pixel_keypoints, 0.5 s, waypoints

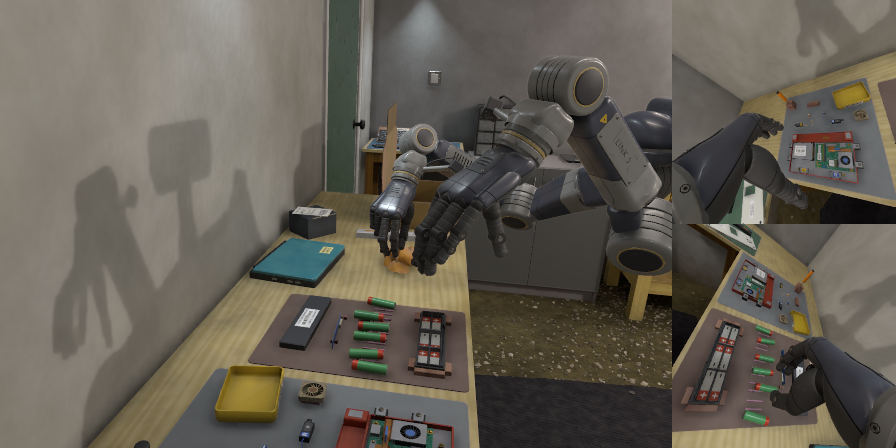R 127 49 1131, -2 95 31, -53 26 -81, 30, tips 15 23 124, 24 67 125, 6 69 125, -10 40 66, -22 39 60. L 158 38 673, -2 95 31, 94 -9 33, 96, tips 15 12 123, 21 -106 124, 4 -106 125, -13 -107 122, -28 -104 102. Base. Camera 572, 2 -95 -32

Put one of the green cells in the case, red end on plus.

R543526487541600486539613490t500504500i500497500m500496500r501500500l500500500 L633403500662536500583551500 B500500500
